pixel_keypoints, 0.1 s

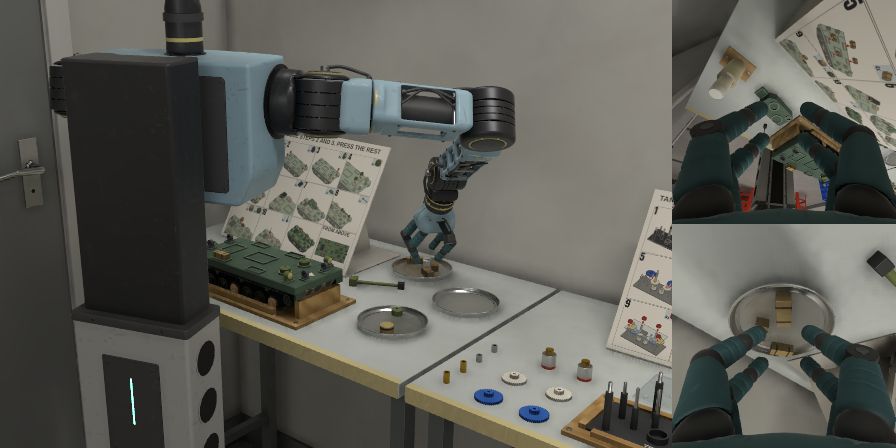R 194 60 1839, -13 73 67, -95 9 -29, 33, tips 18 -25 131, 19 25 131, -19 25 131, -19 -25 131. L -269 -148 2011, 1 100 6, 100 -1 2, 30, tips 19 23 131, 19 -23 131, -19 -23 131, -19 23 131. Base. Camera 1449, 0 -95 -30

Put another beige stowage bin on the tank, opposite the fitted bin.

R599494504595553502579555505t500508500i500493499m500491500r500507499 L386330500396406500379406500t500499500i500500500m500500500r500500500 B500500500
